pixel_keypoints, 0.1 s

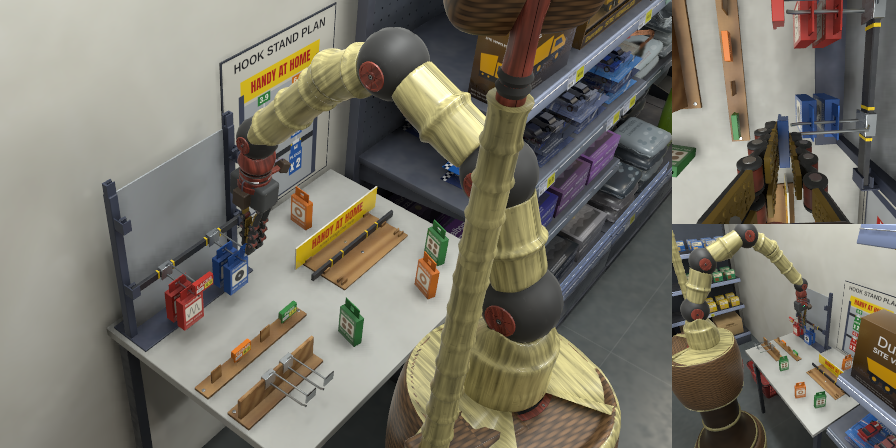R -181 35 1805, -12 72 69, -77 -50 39, 10. Camera 1447, 6 -75 -66

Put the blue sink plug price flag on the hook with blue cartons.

R416466503417532504410523502
